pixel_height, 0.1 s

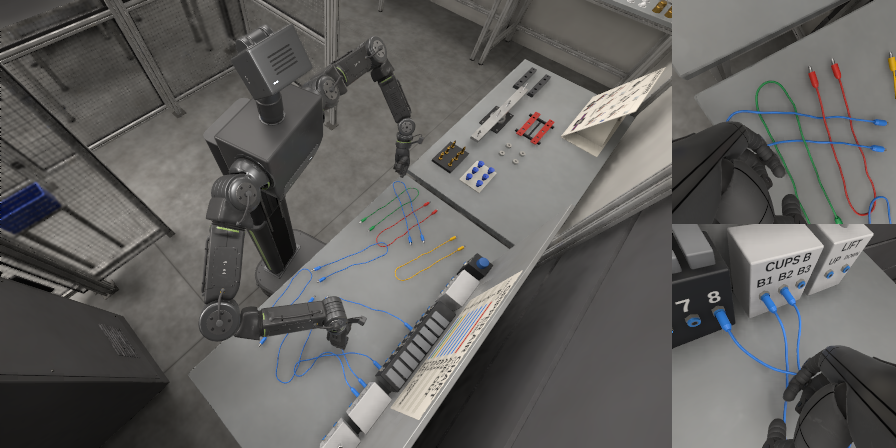R 64 1051 145, 36 86 35, -22 45 -87, 10, tips 14 23 91, 14 56 91, 5 36 62, -8 34 55, -18 33 50. L 289 1024 765, -36 36 -86, -43 -88 -19, 10, tips 15 -23 90, 14 -56 92, 5 -37 62, -8 -34 55, -18 -33 50. Base. Camera 1160, 2 89 46, 100 -2 0

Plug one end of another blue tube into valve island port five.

R339322106488463498501t500499500i500500500m500500500r500500499l501500500 L398175136500500500501i499500500m500500500r500500500l500500499 B500500500
